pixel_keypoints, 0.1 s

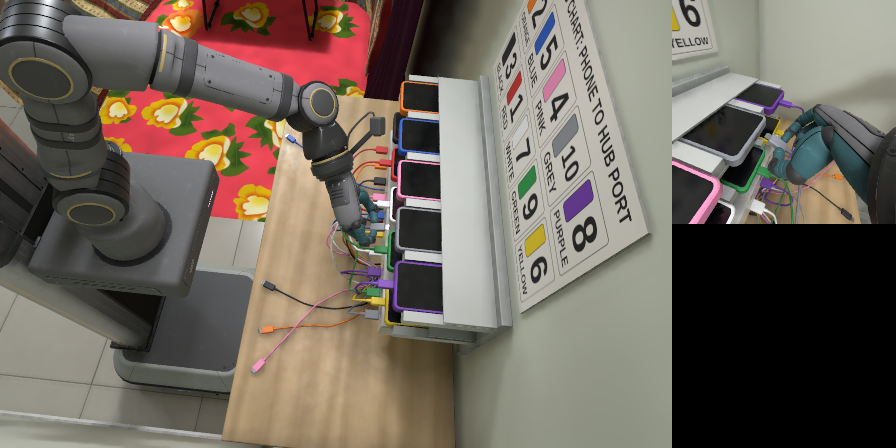R 63 11 670, 57 46 68, -16 88 -46, 4, tips 15 26 90, 15 48 92, 6 38 54. Base. Camera 832, 4 -46 -89

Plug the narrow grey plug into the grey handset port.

R504452492540502501538517504t500503499i500497498m500500500 B500500500
